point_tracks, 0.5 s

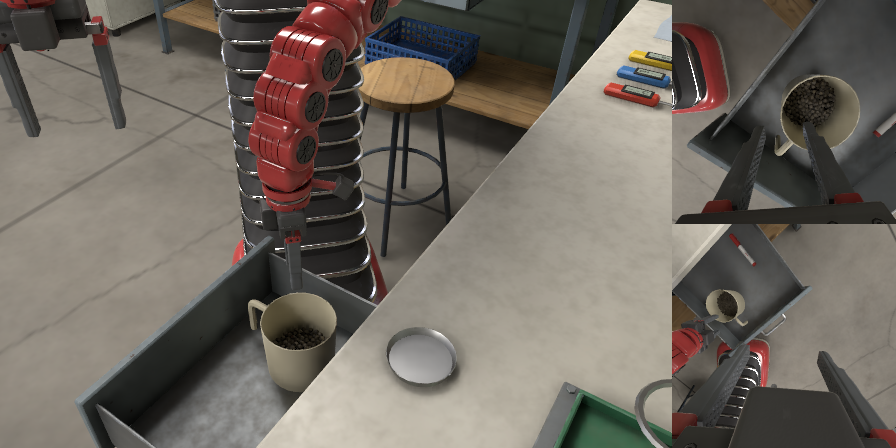R -286 -114 670, 1 76 64, -98 12 -13, 80. L -66 73 963, 2 79 62, 20 60 -77, 44. Camera 840, 0 -77 -64
0: (39.5, 11.0, 0.592)
1: (121.3, 114.8, 0.676)
2: (26.5, 123.6, 0.663)
10: (288.1, 208.1, 0.889)
11: (296.0, 282.9, 0.939)
12: (290.2, 256.1, 0.988)

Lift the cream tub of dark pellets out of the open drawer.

0: (39.8, 10.6, 0.593)
1: (121.5, 114.5, 0.676)
2: (26.7, 123.2, 0.663)
10: (285.7, 209.8, 0.896)
11: (292.6, 284.2, 0.945)
12: (287.9, 257.4, 0.994)
